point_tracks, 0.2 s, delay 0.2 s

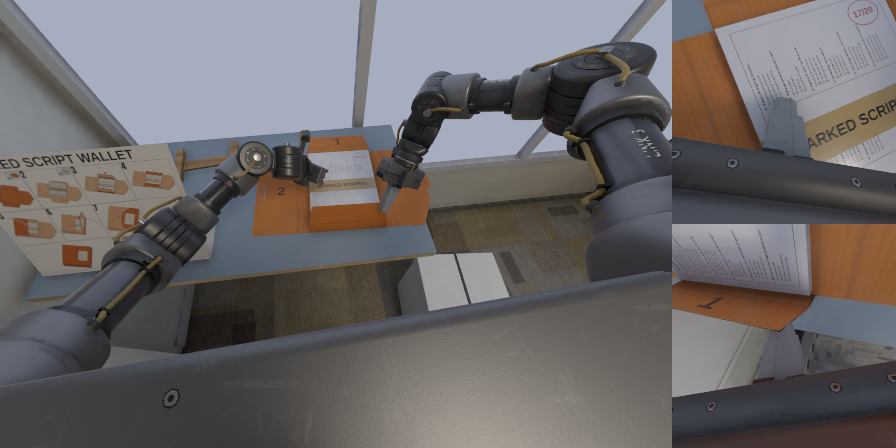R 130 -46 669, -33 84 42, 89 14 42, 0. L -56 -160 792, 29 -8 95, 88 41 -24, 0. Base. Camera 626, 0 -51 -86
0: (403.6, 163.9, 0.618)
1: (380.5, 205.4, 0.664)
2: (386.5, 206.6, 0.673)
10: (301.5, 167.6, 0.677)
11: (320.0, 173.8, 0.789)
12: (314.6, 171.5, 0.794)
base: (0.000, 0.000, 0.000)

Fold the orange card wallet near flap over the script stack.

0: (393.1, 163.4, 0.662)
1: (371.9, 202.3, 0.709)
2: (377.7, 203.5, 0.717)
10: (302.6, 169.7, 0.687)
11: (320.8, 176.1, 0.799)
12: (315.4, 173.8, 0.804)
base: (0.000, 0.000, -0.001)
